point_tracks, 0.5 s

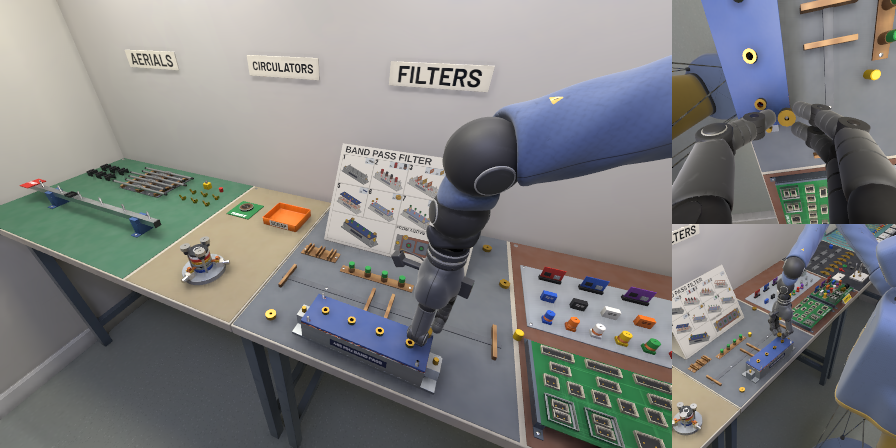R 172 199 569, 0 82 57, 60 -46 66, 21, tips 0 -22 176, 15 21 178, -15 21 178. Camera 577, 0 -82 -57
0: (437.4, 283.0, 0.500)
1: (420.7, 334.7, 0.556)
2: (429.2, 320.1, 0.582)
3: (0.000, -0.022, 0.176)
4: (0.015, 0.021, 0.178)
5: (-0.015, 0.021, 0.178)

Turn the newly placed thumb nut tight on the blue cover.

0: (437.7, 284.2, 0.502)
1: (424.5, 332.5, 0.563)
2: (425.6, 323.9, 0.579)
3: (0.000, -0.010, 0.173)
4: (0.015, 0.011, 0.176)
5: (-0.015, 0.010, 0.176)
